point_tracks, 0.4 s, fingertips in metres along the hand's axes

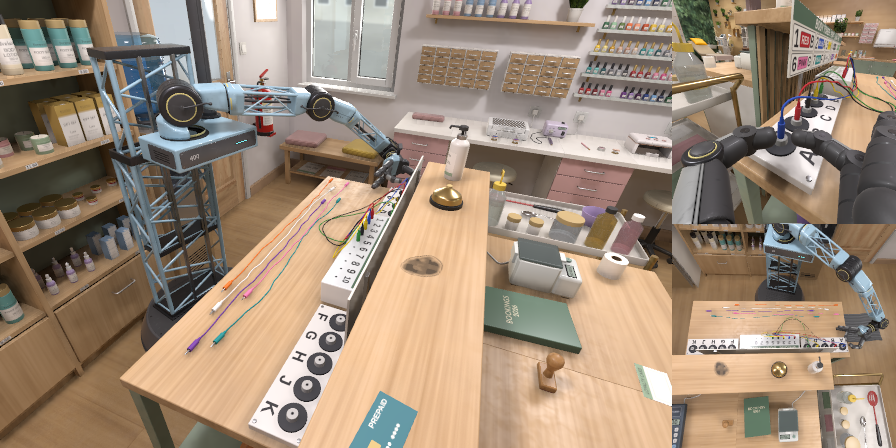R 287 -180 1502, 14 64 -76, -99 4 -15, 17, tips 0 -21 158, 30 121 161, 0 19 161, -30 124 158. Camera 682, 4 -85 -52
0: (395.5, 165.6, 1.593)
1: (407.3, 180.3, 1.505)
2: (398.9, 180.4, 1.500)
3 thumb: (0.000, -0.021, 0.158)
4 index: (0.030, 0.121, 0.161)
5 middle: (0.000, 0.019, 0.161)
6 ring: (-0.030, 0.124, 0.158)

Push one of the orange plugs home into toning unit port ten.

0: (387.0, 149.8, 1.579)
1: (395.9, 167.6, 1.503)
2: (387.2, 167.5, 1.500)
4 index: (0.030, 0.125, 0.157)
5 middle: (0.000, 0.020, 0.161)
6 ring: (-0.030, 0.124, 0.157)
